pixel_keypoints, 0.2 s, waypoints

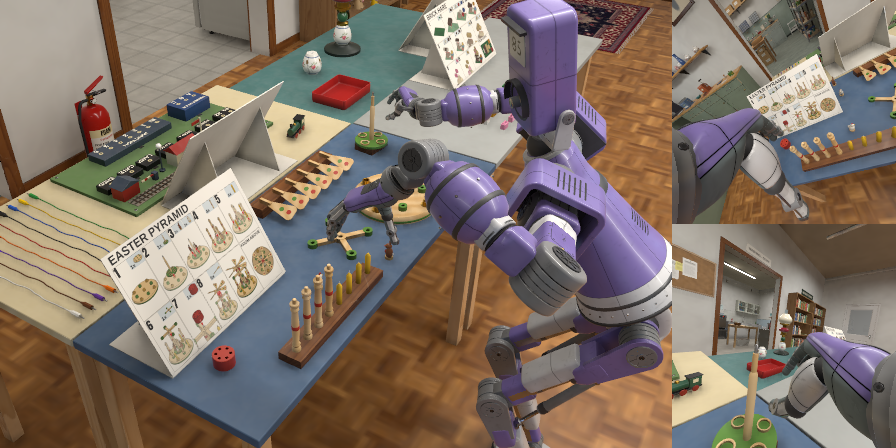R 169 -363 2269, -51 30 81, 9 -91 39, 26, tips 15 18 125, 15 75 125, 6 43 74, -10 40 66. L 56 20 1397, 0 81 58, 96 17 -23, 96, tips 15 12 123, 21 -106 124, 4 -106 125, -13 -107 122. Base. Camera 1167, 0 -81 -58

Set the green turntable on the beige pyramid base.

R568298515546341507547329510t500500500i500500500m500500499r500500500 L529435500 B500500500
